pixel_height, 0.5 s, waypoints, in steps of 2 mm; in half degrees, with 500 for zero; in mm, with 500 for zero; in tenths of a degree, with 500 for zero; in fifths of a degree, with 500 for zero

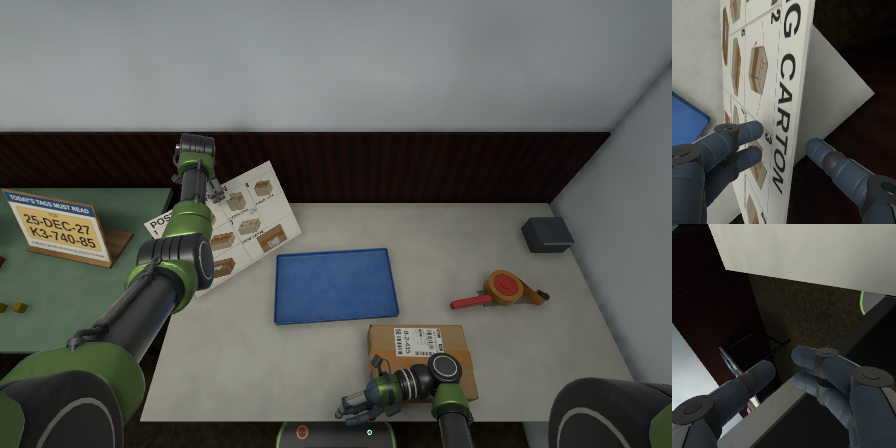R 23 841 60, -75 57 -33, 63 77 -9, 14, tips 0 -16 146, 12 15 147, -12 16 147. L -383 762 651, 0 100 0, -61 0 79, 35, tips 0 27 146, 12 -25 147, -12 -25 146. Base. Head 0 55. Camera 1018, 0 82 57, 100 0 0

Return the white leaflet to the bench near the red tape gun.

R345413089t500500500i500500499m500500500 L213191128500500500481t500489500i500509500m500509500 B500500500 E500500
